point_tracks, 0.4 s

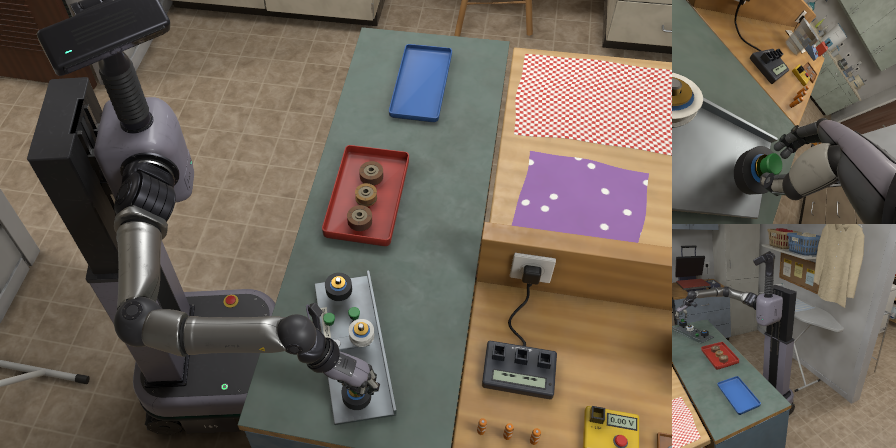R 38 307 1509, 6 60 80, 96 19 -22, 30, tips 13 18 105, 20 60 106, 5 60 105, -8 34 52. Base. Camera 2381, -7 -60 -80
0: (352.1, 354.2, 1.413)
1: (342.6, 380.2, 1.515)
2: (367.6, 386.2, 1.504)
3: (0.013, 0.018, 0.105)
4: (0.020, 0.060, 0.106)
5: (0.005, 0.060, 0.105)
6: (-0.008, 0.034, 0.052)
base: (0.000, 0.000, 0.000)

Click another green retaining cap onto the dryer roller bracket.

0: (351.5, 349.4, 1.400)
1: (341.9, 376.0, 1.502)
2: (367.1, 382.0, 1.491)
5: (0.005, 0.061, 0.105)
6: (-0.008, 0.034, 0.055)
